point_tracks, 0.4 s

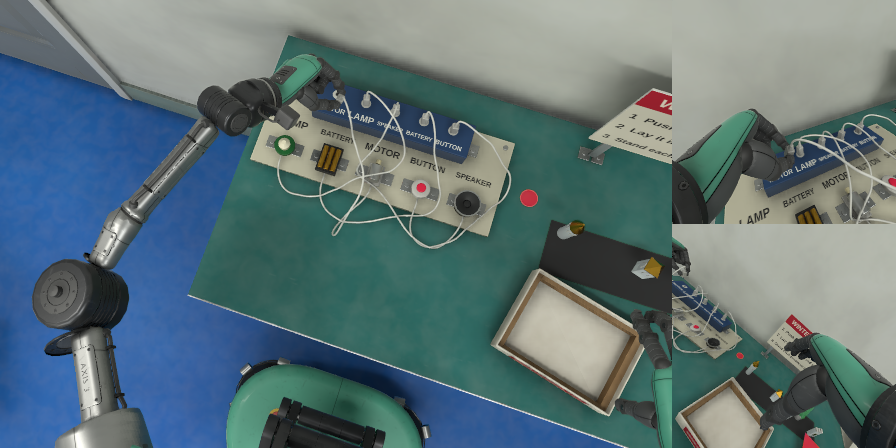R 372 173 675, 6 -16 99, 13 -98 -17, 96, tips 15 -12 123, 21 106 124, 4 106 125, -13 107 122, -28 104 102. L 1 -216 922, 58 21 78, -36 93 2, 0, tips 15 -37 124, 16 -59 126, 7 -45 63, -10 -43 56, -22 -42 51. Base. Camera 994, -1 -19 -98
0: (688.6, 409.4, 0.557)
1: (622.2, 404.3, 0.685)
2: (642.8, 317.6, 0.666)
3: (0.015, -0.012, 0.123)
4: (0.021, 0.106, 0.124)
5: (0.004, 0.106, 0.125)
6: (-0.013, 0.107, 0.122)
7: (-0.028, 0.104, 0.102)
10: (289.9, 65.9, 0.828)
11: (333.4, 102.0, 0.922)
12: (337.7, 91.1, 0.922)
13: (0.015, -0.037, 0.124)
14: (0.016, -0.059, 0.126)
15: (0.007, -0.045, 0.063)
16: (-0.010, -0.043, 0.056)
17: (-0.022, -0.042, 0.051)
base: (0.000, 0.000, 0.000)

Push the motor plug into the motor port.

10: (281.0, 55.8, 0.887)
11: (331.2, 90.4, 0.967)
12: (332.9, 80.1, 0.970)
13: (0.018, -0.058, 0.115)
14: (0.020, -0.038, 0.116)
15: (0.007, -0.044, 0.063)
16: (-0.010, -0.044, 0.056)
17: (-0.022, -0.042, 0.050)
